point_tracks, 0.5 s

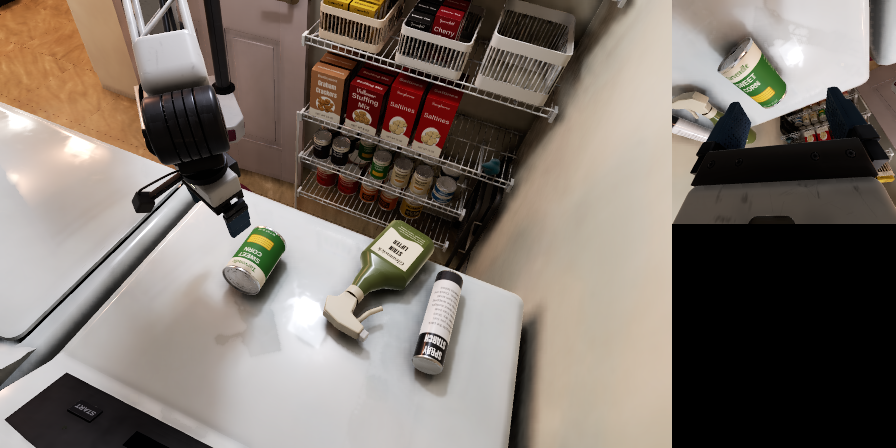R -198 -26 710, 0 56 83, -72 -58 39, 94. Camera 1661, 9 -62 -78
0: (200.6, 159.4, 0.611)
1: (240.3, 227.0, 0.688)
2: (199.6, 189.6, 0.733)

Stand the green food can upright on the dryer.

0: (231.0, 200.1, 0.616)
1: (272.7, 251.9, 0.707)
2: (215.9, 226.6, 0.730)
